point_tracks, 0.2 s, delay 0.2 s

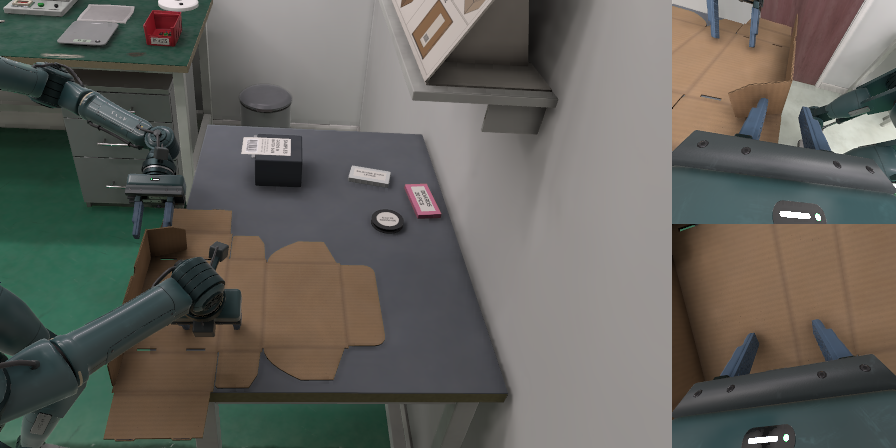R -217 172 983, -10 42 90, 99 2 10, 76. L -365 16 1113, 3 90 -44, -99 -2 -10, 44. Base. Camera 1605, 8 -77 -63
0: (203.1, 301.5, 0.875)
1: (182.5, 321.5, 0.978)
2: (238.3, 321.5, 0.988)
10: (156.9, 178.7, 1.166)
11: (133.3, 230.8, 1.109)
12: (166.8, 231.4, 1.116)
base: (0.000, 0.000, 0.000)

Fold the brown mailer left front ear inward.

0: (202.7, 306.0, 0.883)
1: (181.6, 326.3, 0.985)
2: (237.2, 325.8, 0.996)
10: (152.8, 195.6, 1.121)
11: (136.8, 251.0, 1.066)
12: (155.2, 251.2, 1.070)
